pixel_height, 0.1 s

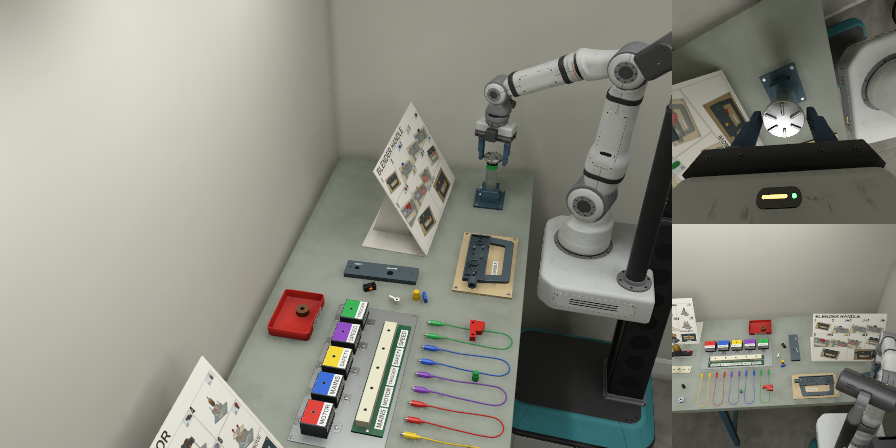R 413 1115 1822, -1 100 0, 84 0 -54, 64. Base. Camera 1269, -3 59 81, 100 5 0

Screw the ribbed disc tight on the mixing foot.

R492157155500452500500 B500500500
